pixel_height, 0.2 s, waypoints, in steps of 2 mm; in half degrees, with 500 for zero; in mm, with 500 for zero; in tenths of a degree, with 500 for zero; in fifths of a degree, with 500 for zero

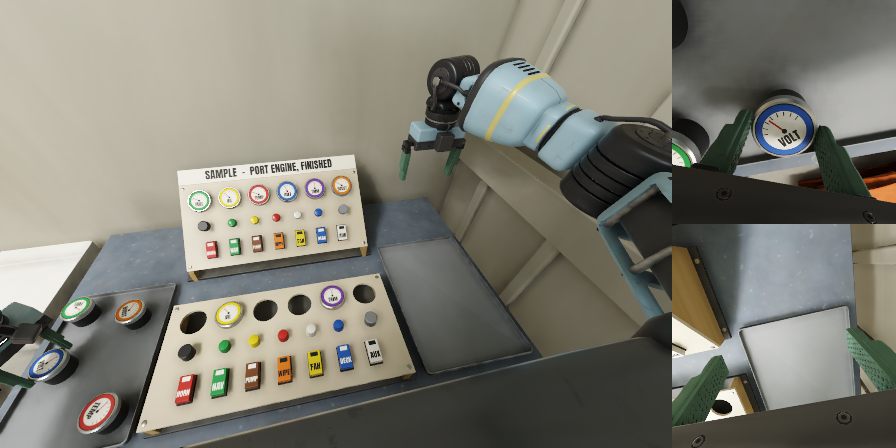R 223 338 542, 0 100 1, 98 0 18, 110. L -550 517 164, 1 100 -1, -26 0 -97, 58. Base. Head -11 44. Camera 1429, 0 69 72, 100 0 0

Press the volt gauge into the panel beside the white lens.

R425171545 L044361456500500500483 E500500
